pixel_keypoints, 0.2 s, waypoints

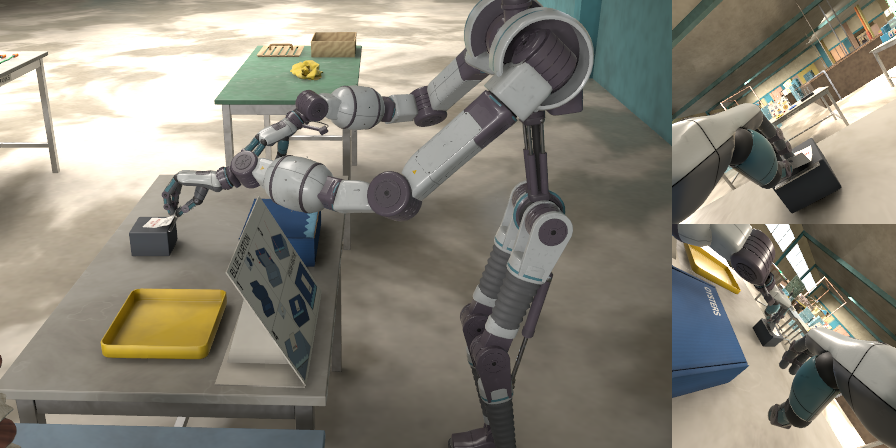R -233 -176 2436, -36 85 38, -76 -4 -64, 66, tips 22 15 153, 34 101 155, 9 101 154. L -456 -42 2221, -53 78 33, 85 49 20, 0, tips 22 -47 152, 34 -62 154, 8 -66 153. Base. Camera 942, -1 -92 -39

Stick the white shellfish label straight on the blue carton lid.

R438365500437418501413413498t500500500i501500500m500500500 L357415496341468496334463496t500494499i499503499m500501499 B500500501
